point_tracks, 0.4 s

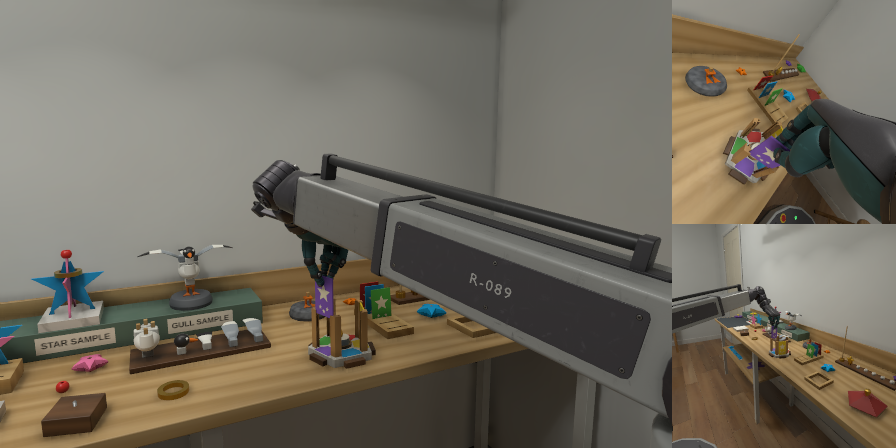R -25 111 886, 3 98 18, 71 -15 69, 0, tips 15 40 121, 23 54 121, 7 53 122, -8 29 64, -17 31 56. Base. Camera 1216, -2 -99 -15
0: (320.2, 219.6, 0.864)
1: (318.9, 279.3, 0.879)
2: (326.1, 276.9, 0.893)
3: (0.015, 0.040, 0.121)
4: (0.023, 0.054, 0.121)
5: (0.007, 0.053, 0.122)
6: (-0.008, 0.029, 0.064)
7: (-0.017, 0.031, 0.056)
base: (0.000, 0.000, 0.000)

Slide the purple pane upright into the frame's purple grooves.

0: (320.5, 240.0, 0.871)
1: (319.3, 298.9, 0.885)
2: (326.4, 296.3, 0.899)
3: (0.015, 0.052, 0.116)
4: (0.022, 0.049, 0.119)
5: (0.006, 0.047, 0.119)
6: (-0.008, 0.029, 0.063)
7: (-0.016, 0.031, 0.058)
